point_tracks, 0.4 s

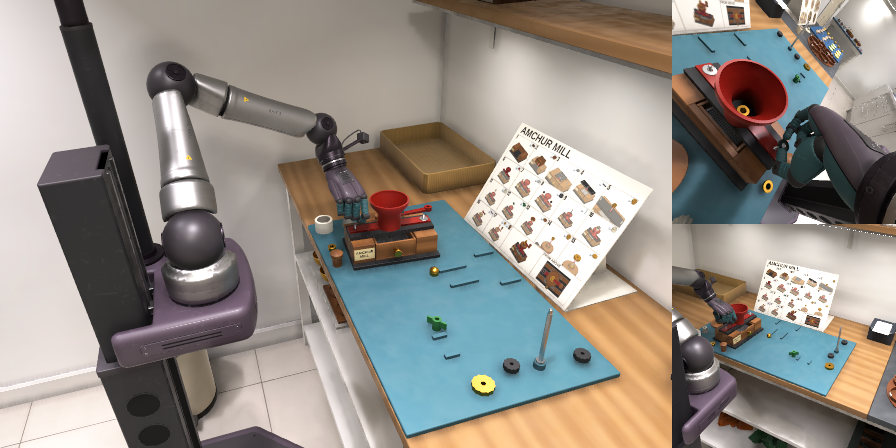R 46 -7 1252, 5 86 51, 50 42 -76, 8, tips 18 30 107, 18 61 108, 6 45 64, -10 42 58, -22 41 52. Base. Camera 748, -5 -86 -51
0: (351.8, 175.9, 1.190)
1: (350.7, 217.9, 1.262)
2: (356.7, 222.6, 1.242)
3: (0.018, 0.030, 0.107)
4: (0.018, 0.061, 0.108)
5: (0.006, 0.045, 0.064)
6: (-0.010, 0.042, 0.058)
7: (-0.022, 0.041, 0.052)
base: (0.000, 0.000, 0.000)

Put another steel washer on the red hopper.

0: (352.3, 180.2, 1.195)
1: (351.9, 222.4, 1.264)
2: (356.3, 225.9, 1.249)
3: (0.017, 0.032, 0.105)
4: (0.019, 0.056, 0.105)
6: (-0.010, 0.042, 0.057)
7: (-0.021, 0.040, 0.052)
